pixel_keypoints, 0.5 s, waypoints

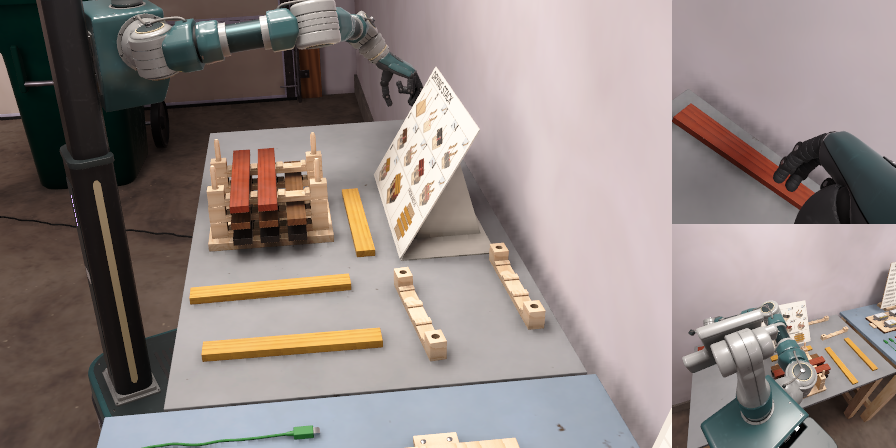R 169 -322 2096, 4 89 45, 100 -8 6, 41, tips 15 18 124, 24 74 125, 7 75 125, -10 40 66, -21 39 60. Base. Camera 796, -5 -89 -46

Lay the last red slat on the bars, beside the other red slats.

R595280527585345527604343526t500499500i500501500m500502500r500500500l500500500 B500500500
